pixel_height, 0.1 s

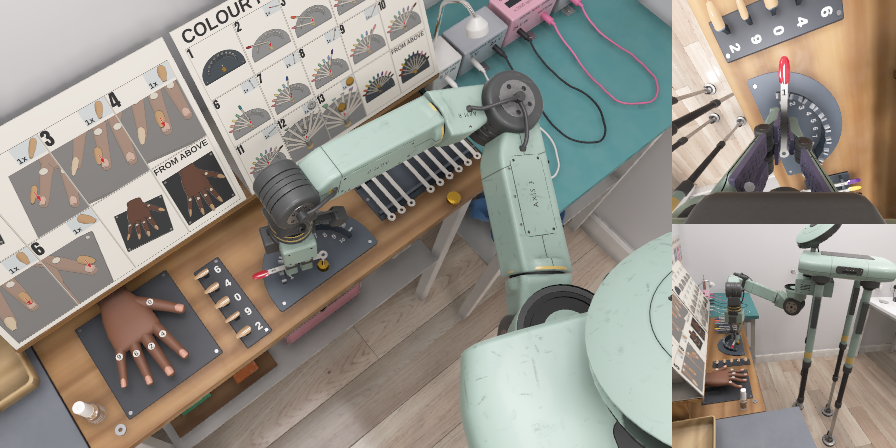R -58 979 373, 0 100 0, -33 0 94, 7. Base. Camera 1048, 1 91 41, 100 -1 0

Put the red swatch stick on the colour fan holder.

R296260067500499500493 B500500500
